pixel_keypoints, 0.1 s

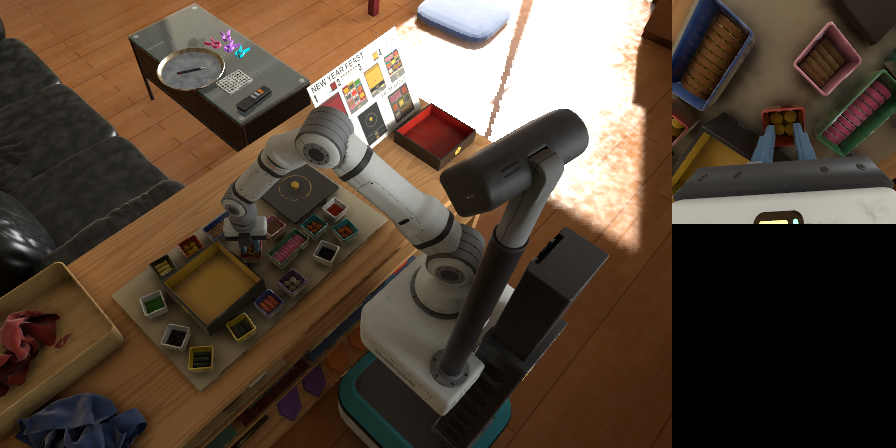R -241 69 1503, 0 59 81, 100 -4 3, 26. Base. Camera 1308, 0 -59 -81

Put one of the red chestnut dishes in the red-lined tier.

R408499501404537500424535501 B500500500
